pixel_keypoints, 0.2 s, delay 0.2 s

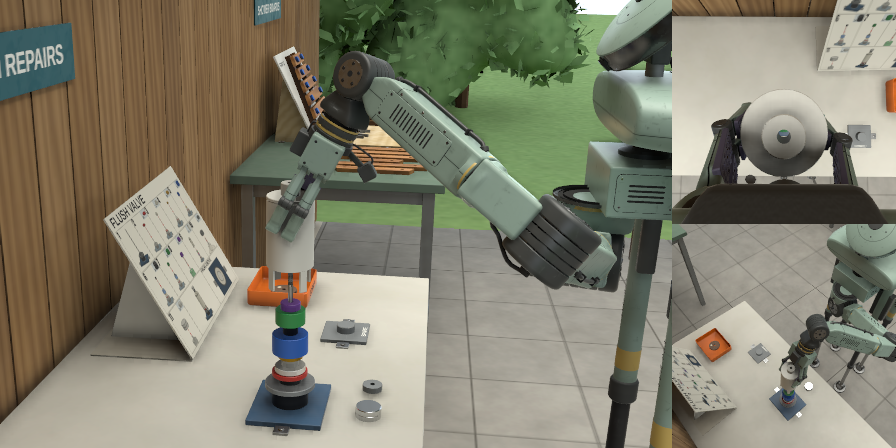R -74 -8 1298, -47 83 30, 12 -28 95, 73. Base. Camera 691, 2 -96 -29

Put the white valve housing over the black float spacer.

R486473519447582523455555514 B500500500
